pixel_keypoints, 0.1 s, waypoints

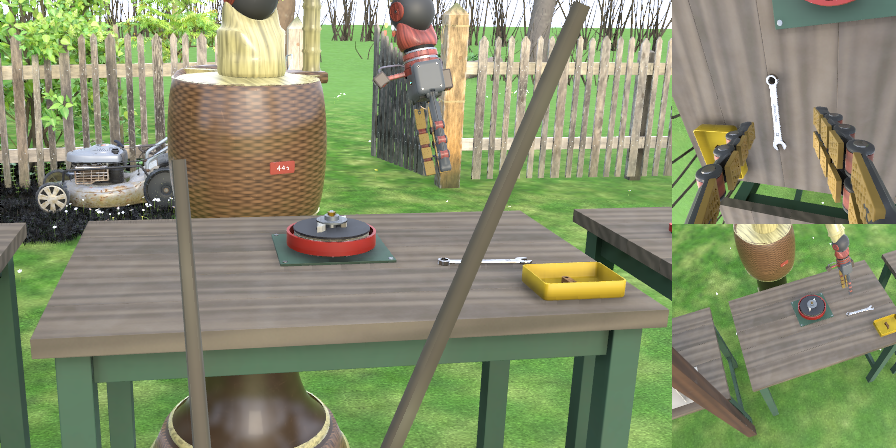R 189 -113 1482, 18 98 1, -9 1 100, 60. Base. Camera 455, 2 -96 -27

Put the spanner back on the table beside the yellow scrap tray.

R588306502606398501596405501 B500500500
